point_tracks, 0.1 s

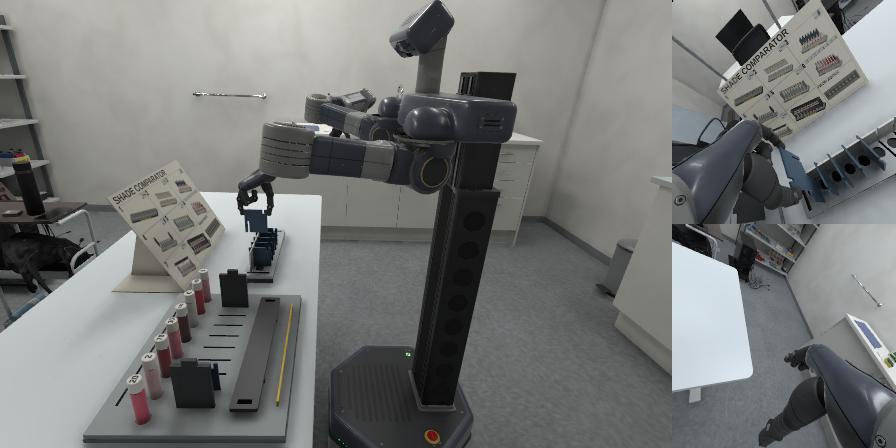R 20 -359 1613, -4 92 38, -78 -27 57, 96, tips 15 -12 123, 21 106 124, 4 106 125, -13 107 122, -28 104 102. L -229 -37 1002, -4 92 38, 100 3 4, 39, tips 15 -10 125, 15 -83 126, 6 -45 63, -11 -43 56, -22 -42 51. Base. Camera 550, 4 -92 -38
0: (340.5, 117.0, 1.567)
1: (349.5, 146.1, 1.580)
2: (329.6, 142.5, 1.646)
3: (0.015, -0.012, 0.123)
4: (0.021, 0.106, 0.124)
5: (0.004, 0.106, 0.125)
6: (-0.013, 0.107, 0.122)
7: (-0.028, 0.104, 0.102)
10: (252.2, 168.2, 0.956)
11: (264.8, 210.1, 1.003)
12: (243.7, 209.6, 1.001)
13: (0.015, -0.010, 0.125)
14: (0.015, -0.083, 0.126)
15: (0.006, -0.045, 0.063)
16: (-0.011, -0.043, 0.056)
17: (-0.022, -0.042, 0.051)
base: (0.000, 0.000, 0.000)

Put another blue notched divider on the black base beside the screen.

0: (340.5, 116.9, 1.566)
1: (349.5, 146.0, 1.579)
2: (329.6, 142.4, 1.645)
10: (256.9, 165.8, 1.007)
11: (266.0, 205.6, 1.054)
12: (251.2, 205.2, 1.052)
13: (0.016, -0.029, 0.123)
14: (0.016, -0.063, 0.124)
